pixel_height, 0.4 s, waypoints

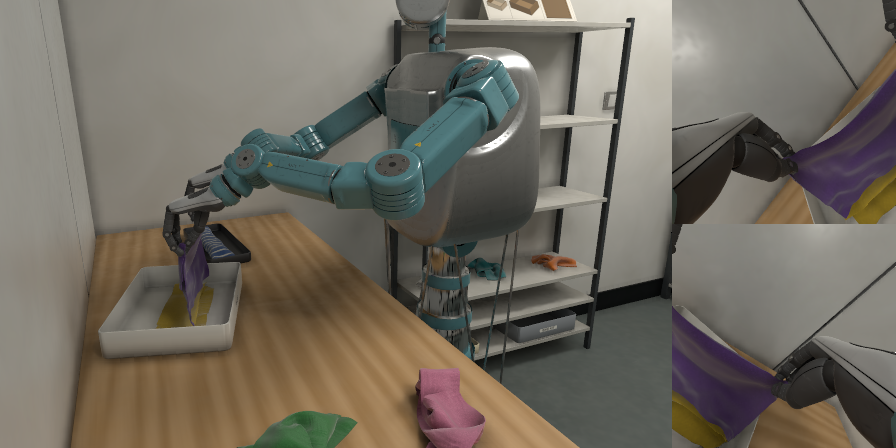R -337 331 1200, -27 96 -3, -96 -28 -10, 0, tips 17 43 123, 22 56 125, 4 51 124. L -311 331 967, -27 96 -3, 96 28 10, 0, tips 16 -41 125, 24 -52 126, 3 -46 124. Base. Camera 532, -1 29 96, 100 2 0

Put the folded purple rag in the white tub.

R169259093498500516500t502521490i499485494m500496498 L146299094498500516500t501471487i495519491m502506496 B500500500
